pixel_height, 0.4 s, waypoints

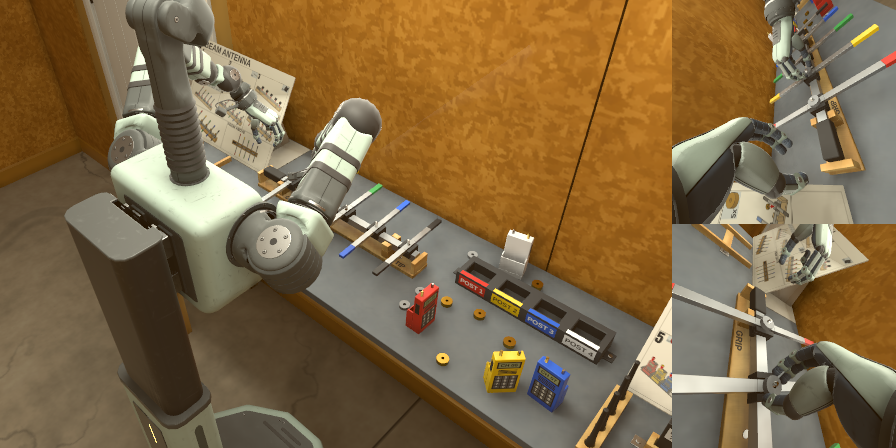R -61 948 1256, -1 100 3, -12 -3 99, 22, tips 12 20 105, 20 54 105, 5 54 106, -8 34 54. L -209 901 1423, 0 100 0, -98 0 22, 35, tips 13 -16 104, 20 -63 105, 6 -64 106, -8 -34 56. Base. Camera 1031, -1 65 76, 100 2 0

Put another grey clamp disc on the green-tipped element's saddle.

R320182111500493500513t500496500i500508500m500508500r500500501 L266140130500500500499t500499500i500500500m500500500r500500500 B500500500
